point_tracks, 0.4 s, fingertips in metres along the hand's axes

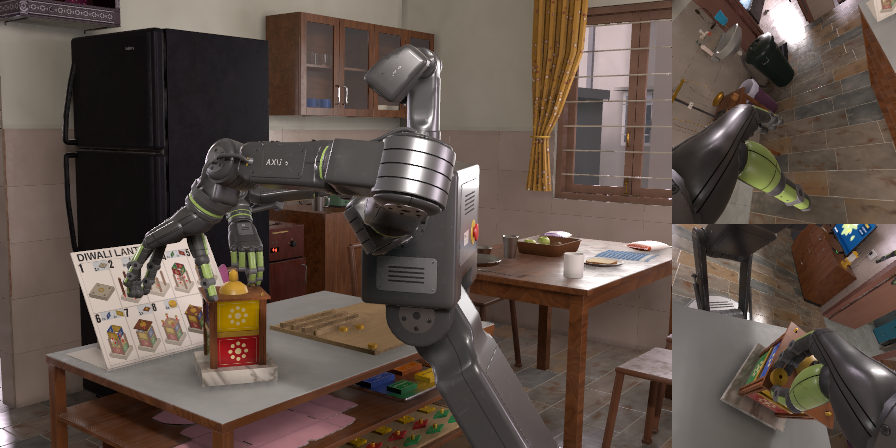R -200 133 1852, 0 99 13, 32 13 -94, 19, tips 14 30 125, 24 64 125, 6 63 125, -10 40 66, -22 39 59. L -242 102 1173, -1 99 13, 95 5 -31, 96, tips 15 12 123, 21 -106 124, 4 -106 125, -13 -107 122, -28 -104 102. Base. Camera 574, 1 -99 -12
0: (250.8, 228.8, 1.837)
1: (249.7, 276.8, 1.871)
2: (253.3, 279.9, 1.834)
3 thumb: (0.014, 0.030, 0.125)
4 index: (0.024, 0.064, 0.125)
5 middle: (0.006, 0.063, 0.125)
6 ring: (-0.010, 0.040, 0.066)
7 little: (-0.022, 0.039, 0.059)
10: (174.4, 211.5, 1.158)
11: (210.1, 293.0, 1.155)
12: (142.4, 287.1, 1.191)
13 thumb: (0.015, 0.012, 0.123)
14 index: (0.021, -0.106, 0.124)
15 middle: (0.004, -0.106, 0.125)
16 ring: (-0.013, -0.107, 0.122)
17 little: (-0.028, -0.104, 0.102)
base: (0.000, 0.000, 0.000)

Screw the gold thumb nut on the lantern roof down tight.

0: (251.2, 228.7, 1.838)
1: (254.7, 277.5, 1.862)
2: (249.1, 279.0, 1.845)
3 thumb: (0.017, 0.045, 0.120)
4 index: (0.023, 0.056, 0.123)
5 middle: (0.006, 0.056, 0.123)
6 ring: (-0.010, 0.040, 0.060)
7 little: (-0.020, 0.040, 0.056)
10: (175.1, 211.0, 1.158)
11: (210.7, 292.5, 1.156)
12: (143.0, 286.6, 1.192)
